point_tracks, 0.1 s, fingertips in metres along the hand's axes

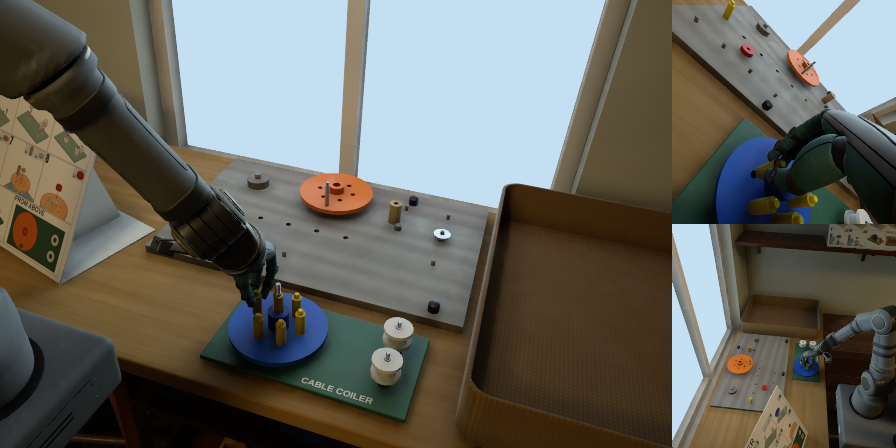R -111 97 801, -5 82 57, 42 -50 76, 7, tips 12 28 104, 20 46 106, 5 49 105. Base. Camera 613, 4 -82 -56
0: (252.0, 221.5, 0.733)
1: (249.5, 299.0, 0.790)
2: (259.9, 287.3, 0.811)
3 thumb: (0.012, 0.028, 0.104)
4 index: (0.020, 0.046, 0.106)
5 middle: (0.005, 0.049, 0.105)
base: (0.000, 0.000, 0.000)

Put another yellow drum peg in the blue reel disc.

0: (252.6, 222.3, 0.737)
1: (250.7, 298.6, 0.795)
2: (258.4, 290.3, 0.811)
3 thumb: (0.013, 0.033, 0.103)
4 index: (0.019, 0.043, 0.105)
5 middle: (0.005, 0.047, 0.105)
